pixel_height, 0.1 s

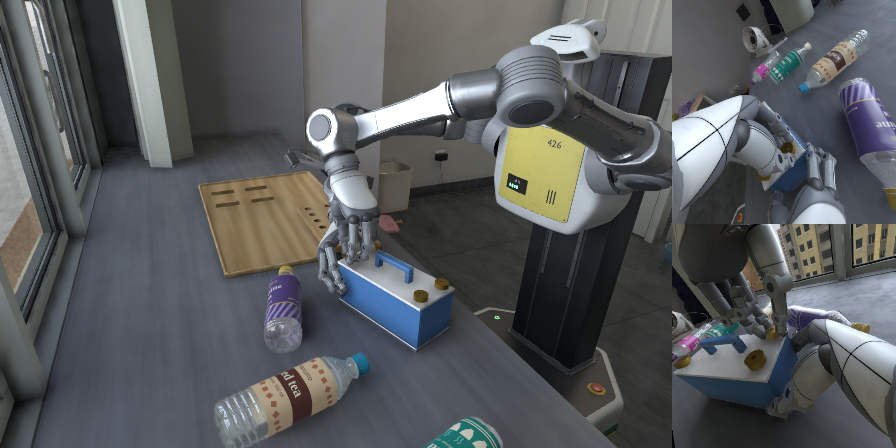R 48 481 756, 53 57 -63, -76 0 -65, 84, tips 10 1 134, 26 104 137, 8 99 136, -11 46 60. L 28 413 736, 1 100 0, -45 0 89, 15, tips 16 -34 134, 26 -65 136, 7 -66 135, -11 -44 70. Base. Camera 521, 0 43 90, 100 0 0

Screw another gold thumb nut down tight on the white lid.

R359277040500500500485t492531498i500495501m499478497r500500500 L350251109500504500485t503468487i497515494m499514494r500500497 B500500500
